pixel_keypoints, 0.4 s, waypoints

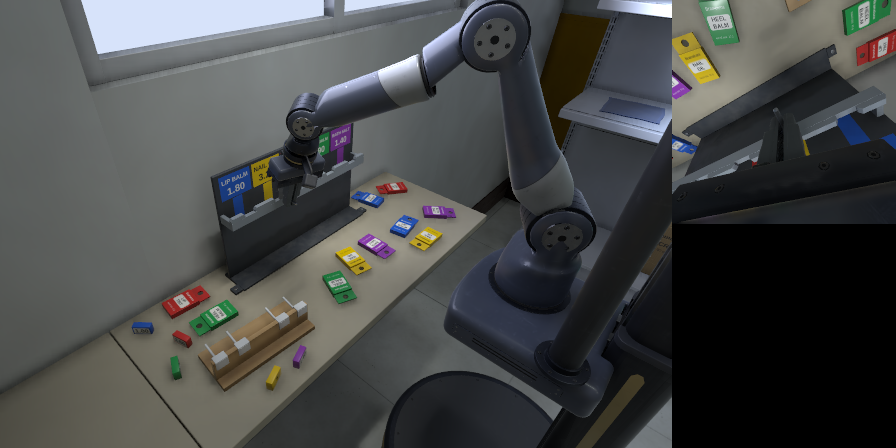R -105 -55 928, -23 65 72, -81 28 -52, 4. Base. Camera 737, 2 -80 -59

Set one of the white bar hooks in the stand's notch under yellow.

R462400522455456521450459523 B500500500
